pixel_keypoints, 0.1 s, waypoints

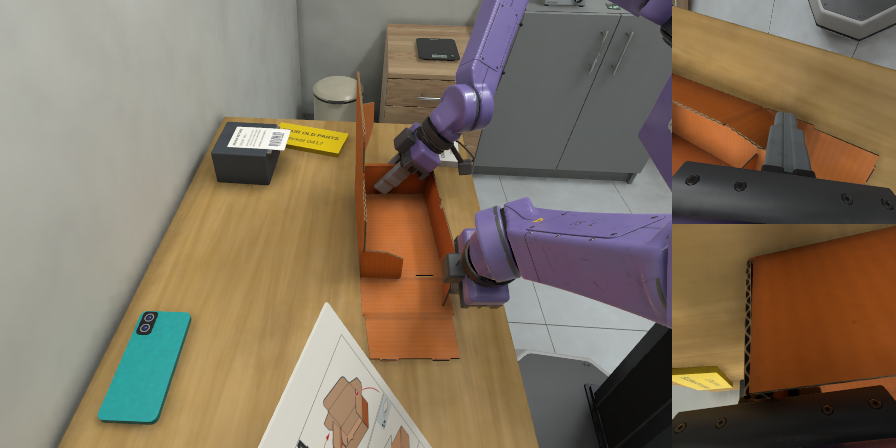R 92 -81 870, -62 56 55, 0 70 -72, 14. L 186 93 663, -1 37 93, -1 93 -37, 0. Base. Camera 566, 0 -73 -69

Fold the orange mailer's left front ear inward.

R589381506543434499544444510 L609543520591589516591571516 B500500499
